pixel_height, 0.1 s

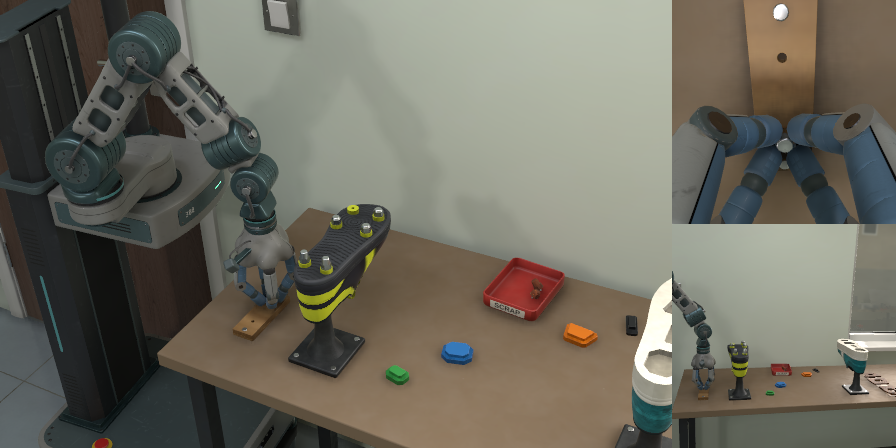R -187 1125 1444, 1 100 0, -24 0 97, 13, tips 0 -15 158, 17 0 158, 0 16 158, -16 0 158. Base. Camera 1157, -3 56 83, 100 5 0

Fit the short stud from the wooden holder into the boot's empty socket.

R268296028500500501487t500503498i494500496m500493496r507500496 B500500500
